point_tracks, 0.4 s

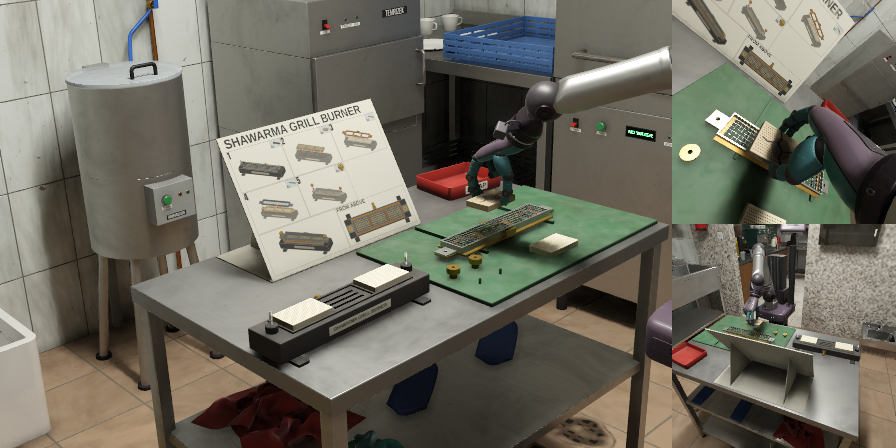R 314 -58 1876, 5 93 35, -69 -23 69, 51, tips 15 14 124, 23 80 125, 7 80 125, -11 42 56, -22 42 51. Base. Camera 751, -5 -93 -36
0: (490.8, 137.2, 1.833)
1: (504.2, 198.1, 1.851)
2: (476.0, 190.8, 1.900)
3: (0.015, 0.014, 0.124)
4: (0.023, 0.080, 0.125)
5: (0.007, 0.080, 0.125)
6: (-0.011, 0.042, 0.056)
7: (-0.022, 0.042, 0.051)
base: (0.000, 0.000, 0.000)

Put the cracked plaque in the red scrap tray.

0: (490.8, 137.0, 1.833)
1: (501.3, 197.1, 1.857)
2: (479.0, 191.3, 1.895)
3: (0.016, 0.028, 0.122)
4: (0.023, 0.071, 0.124)
5: (0.006, 0.072, 0.123)
base: (0.009, -0.066, 0.000)
